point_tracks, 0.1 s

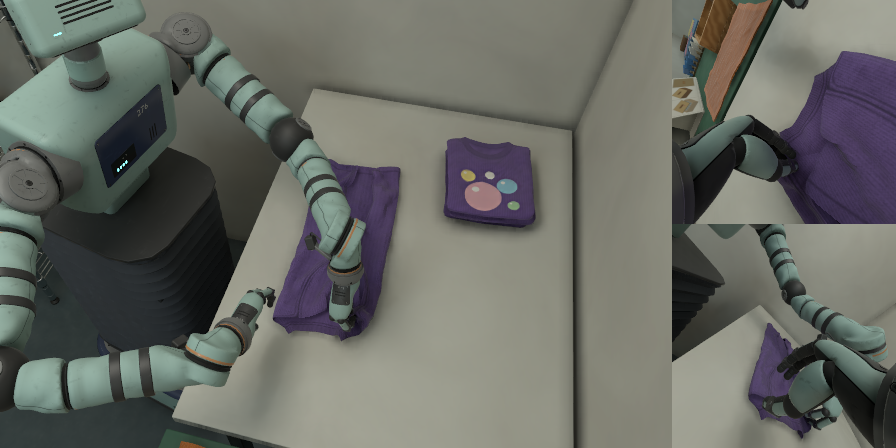R -141 166 1054, 15 30 94, 38 -90 22, 35, tips 12 15 104, 18 63 105, 3 64 105. L 25 176 1119, 27 38 88, 22 -92 33, 1, tips 12 -32 104, 17 -46 106, 4 -46 105. Base. Camera 1018, 0 -62 -79
0: (238.0, 302.3, 0.941)
1: (252.3, 327.3, 1.048)
2: (264.6, 299.2, 1.061)
3: (0.012, 0.015, 0.104)
4: (0.018, 0.063, 0.105)
5: (0.003, 0.064, 0.105)
10: (330.8, 296.2, 1.013)
11: (348.9, 307.7, 1.122)
12: (346.6, 318.1, 1.115)
13: (0.012, -0.032, 0.104)
14: (0.017, -0.046, 0.106)
15: (0.004, -0.046, 0.105)
base: (0.000, 0.000, 0.000)

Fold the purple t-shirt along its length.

0: (238.0, 302.5, 0.941)
1: (252.2, 327.4, 1.048)
2: (264.6, 299.3, 1.060)
3: (0.012, 0.016, 0.104)
5: (0.003, 0.063, 0.105)
10: (330.0, 291.0, 1.016)
11: (349.0, 305.4, 1.124)
12: (344.7, 319.7, 1.112)
13: (0.012, -0.027, 0.104)
14: (0.018, -0.051, 0.105)
15: (0.004, -0.052, 0.105)
